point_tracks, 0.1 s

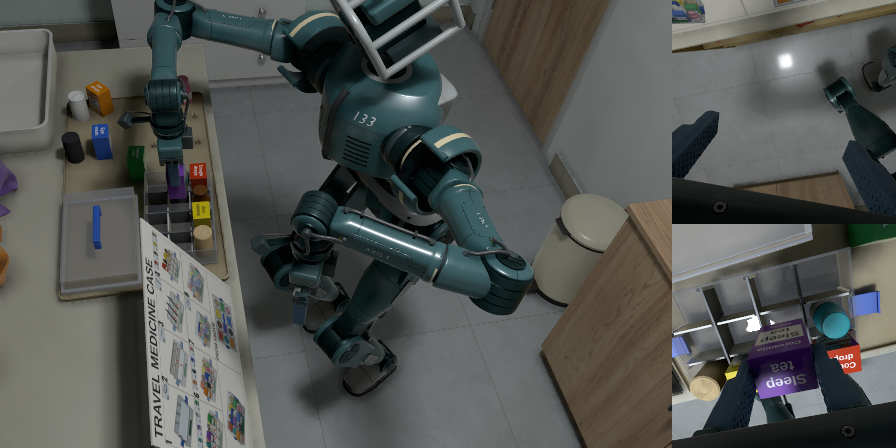R -346 -114 1421, -9 63 77, -17 -78 61, 47. L -51 118 1174, -9 63 77, 20 -75 63, 110. Base. Camera 2008, 9 -63 -77
0: (167.9, 128.8, 1.328)
1: (174.0, 181.5, 1.401)
2: (173.3, 158.9, 1.441)
10: (310.3, 249.0, 1.082)
11: (314.2, 260.7, 1.215)
12: (297.7, 320.3, 1.133)
base: (0.000, 0.000, 0.000)

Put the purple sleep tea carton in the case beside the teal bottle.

0: (168.7, 137.8, 1.348)
1: (174.7, 188.8, 1.421)
2: (174.1, 167.1, 1.460)
10: (310.2, 249.0, 1.081)
11: (314.1, 260.7, 1.215)
12: (297.6, 320.3, 1.133)
